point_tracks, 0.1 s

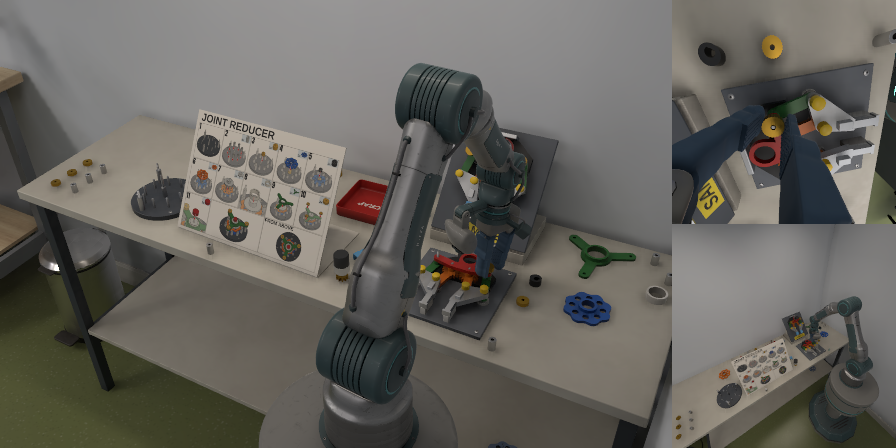R 317 97 1542, -2 84 54, -83 28 -48, 26. Base. Camera 1911, -5 -81 -59
0: (490.7, 221.3, 1.477)
1: (490.5, 264.9, 1.553)
2: (474.9, 271.6, 1.531)
base: (0.000, 0.000, 0.000)

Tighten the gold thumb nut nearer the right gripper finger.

0: (491.1, 221.1, 1.477)
1: (486.1, 266.4, 1.548)
2: (477.0, 266.5, 1.546)
